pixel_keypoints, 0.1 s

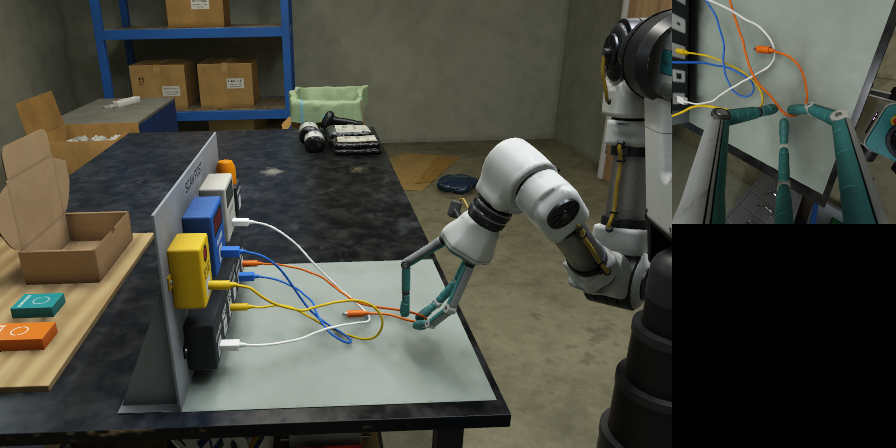R 131 153 951, -43 78 45, 85 52 -9, 16, tips 0 -17 199, 12 6 199, -11 7 199. Camera 541, -2 -93 -36

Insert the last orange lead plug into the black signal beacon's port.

R617551497569624498588642498t500500500i500500500m500500500
